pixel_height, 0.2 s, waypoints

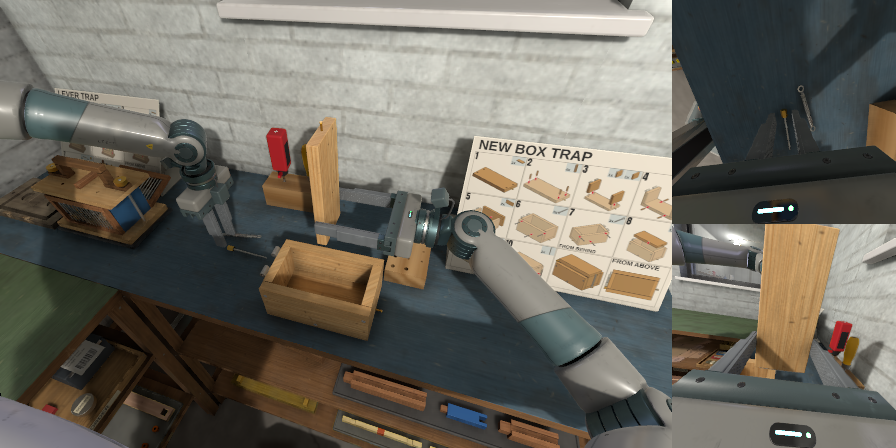R -29 436 479, -95 0 30, 30 1 95, 94. L -296 586 560, 1 100 -1, 31 0 95, 30. Base. Camera 636, -3 70 71, 100 4 0

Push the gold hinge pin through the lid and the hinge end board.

R329209201500500500490 L224236049501500502500 B500500500
